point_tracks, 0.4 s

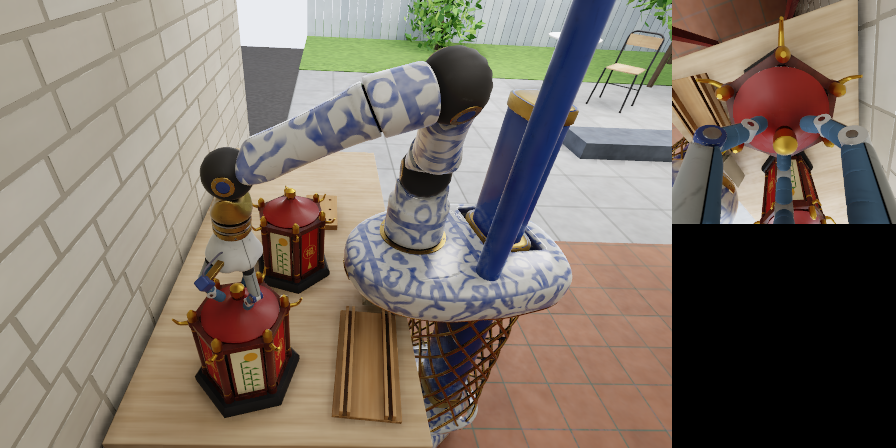R -178 125 691, -10 78 62, -69 -51 52, 43, tips 0 -30 146, 26 15 146, -25 15 146. Base. Camera 765, 4 -80 -60
0: (232.8, 242.4, 0.617)
1: (247.0, 302.3, 0.675)
2: (227.7, 281.5, 0.708)
3: (0.000, -0.030, 0.146)
4: (0.026, 0.015, 0.146)
5: (-0.025, 0.015, 0.146)
base: (0.000, 0.000, 0.000)

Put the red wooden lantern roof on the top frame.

0: (229.6, 223.1, 0.593)
1: (244.6, 286.9, 0.651)
2: (224.6, 266.1, 0.684)
